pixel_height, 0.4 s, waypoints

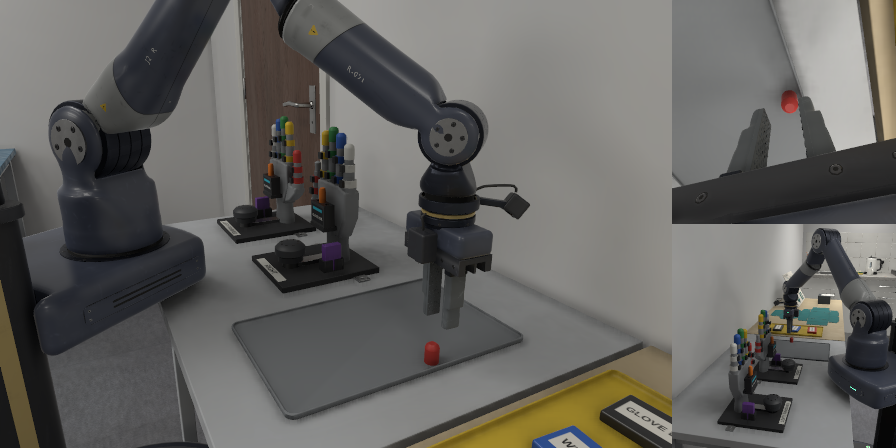R 132 289 546, 0 100 1, 41 0 -91, 29. Base. Camera 362, 0 30 95, 100 0 0

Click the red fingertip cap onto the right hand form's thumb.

R434325056500500500500 B500500500
